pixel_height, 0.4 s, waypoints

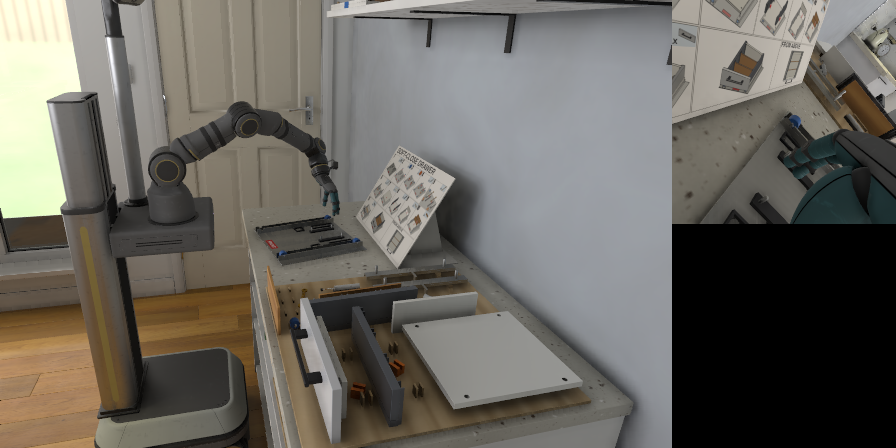R -9 558 1539, 1 100 -3, 42 -3 -91, 81, tips 12 -10 103, 18 89 104, 3 90 106. Base. Camera 627, 1 37 93, 100 -2 0

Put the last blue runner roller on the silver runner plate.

R329207069500500500500t500501500i500500500m500500500 B501402501
